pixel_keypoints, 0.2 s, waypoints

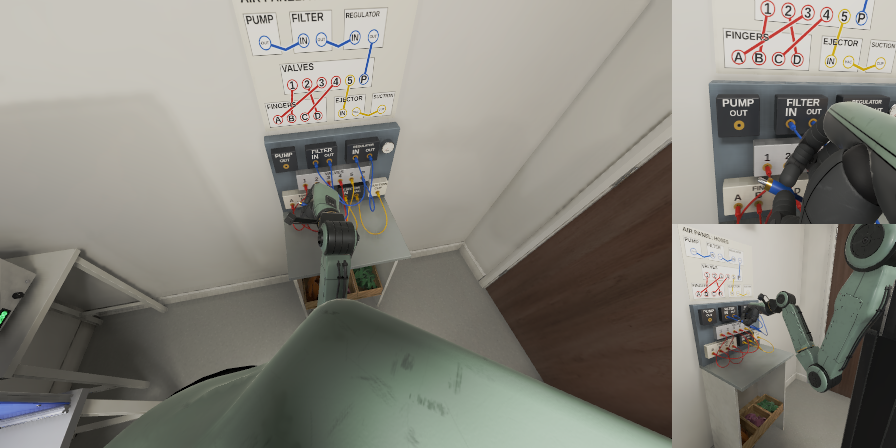R -93 -57 725, -50 14 85, 28 -90 32, 0, tips 22 42 127, 25 66 130, 8 54 76, -13 52 68. Base. Head -65 52. Camera 1625, 0 -62 -79

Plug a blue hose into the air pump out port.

R480451493463467500467455502t502515492i503486492m500500500r500499500 B500500500 E501500
